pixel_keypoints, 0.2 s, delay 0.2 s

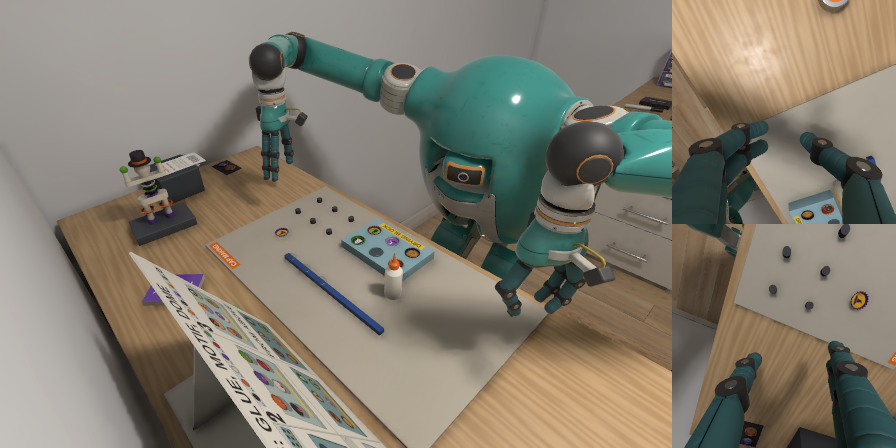R -134 -157 971, 6 80 59, -39 56 -73, 76, tips 0 -35 156, 12 58 154, -12 58 154. L 282 114 566, 5 81 59, -97 19 -17, 34, tips 0 26 146, 12 -25 147, -12 -25 147. Base. Camera 557, -5 -81 -59

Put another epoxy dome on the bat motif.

R438335500459386518431425480t500458490i500518493m500520493 L715518499675622499710608500t500500500i500500500m500501500
